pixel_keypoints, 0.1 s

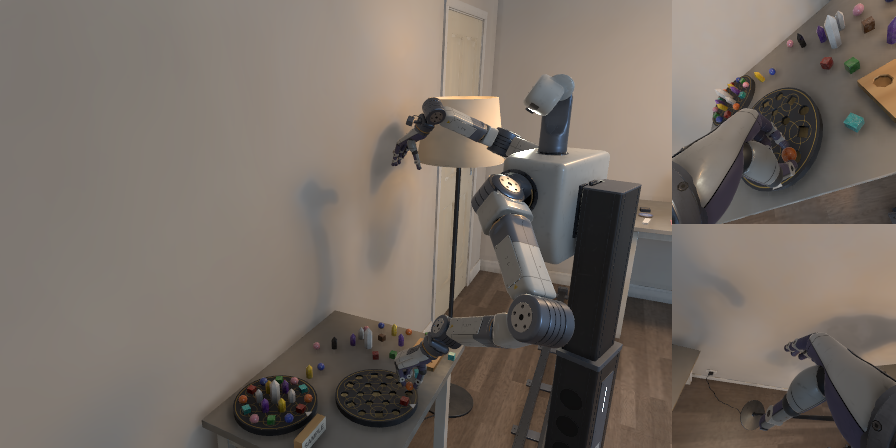R 258 -218 1738, 2 95 30, -66 -21 72, 96, tips 15 -12 123, 21 106 124, 4 106 125, -13 107 122, -28 104 102. L 208 453 1345, 2 95 30, 92 10 -38, 10, tips 16 -29 124, 15 -63 125, 7 -45 63, -10 -43 56, -22 -42 51. Camera 886, -2 -95 -30

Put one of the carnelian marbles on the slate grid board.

R570361500 L572684502575740504568738501t501494498i501507498m500500500r500501501l501501501
